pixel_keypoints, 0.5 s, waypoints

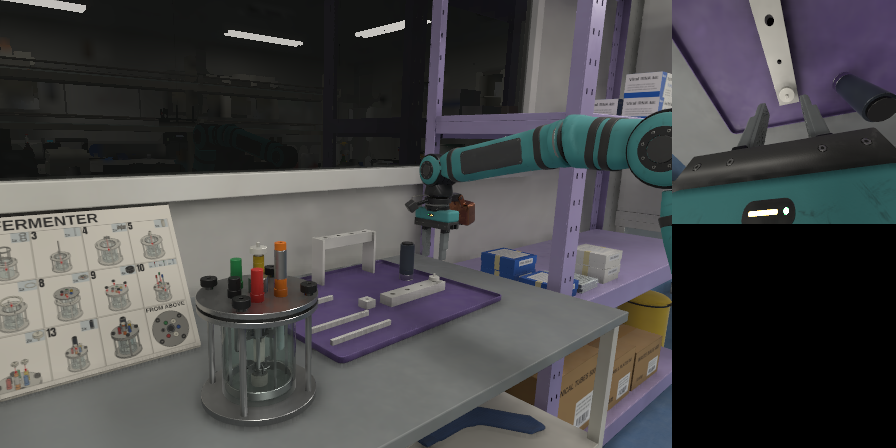R 264 79 1233, -3 98 18, -64 -15 75, 43. Base. Camera 1212, 2 -98 -19

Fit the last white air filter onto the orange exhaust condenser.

R598513516606581517587572516 B500500500
